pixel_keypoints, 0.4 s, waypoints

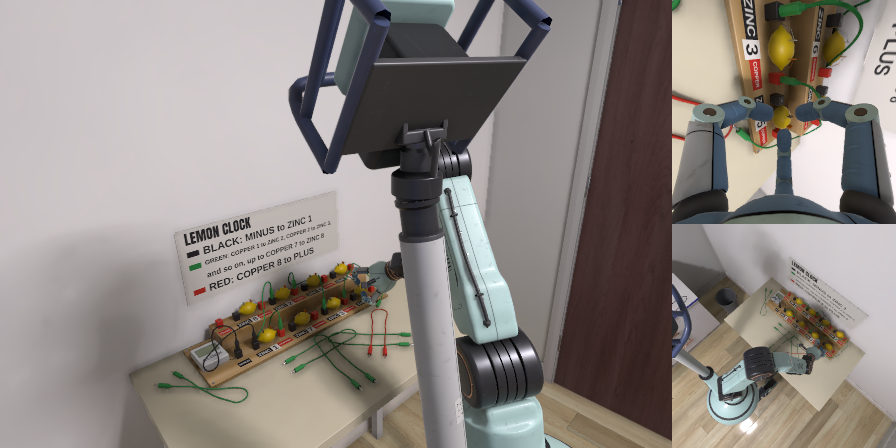R 81 200 1244, -53 43 73, -3 -87 49, 28, tips 0 -22 133, 19 11 133, -20 12 133. Base. Camera 697, -4 -94 -34

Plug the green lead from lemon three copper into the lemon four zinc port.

R553570514528602503531589508t500500500i500500500m500501500
